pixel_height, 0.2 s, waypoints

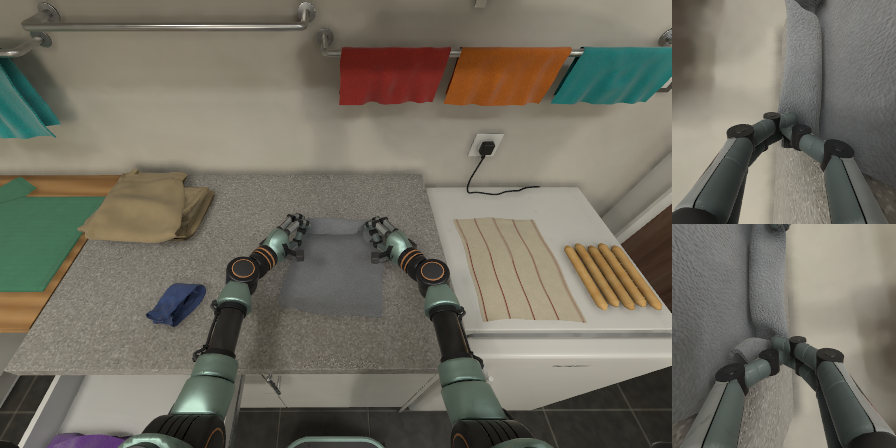R 95 634 517, -50 22 84, 0 -97 26, 0, tips 0 0 141, 12 -5 142, -12 3 147. L -88 633 524, 50 22 84, 0 97 -26, 0, tips 0 4 144, 12 7 142, -12 -7 148. Base. Head 0 50. Camera 837, 0 77 64, 100 0 0

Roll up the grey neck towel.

R370227200494500500500t500520487i500488493m500476485 L303225202494500500500t500473482i500514491m500528484 B500500500
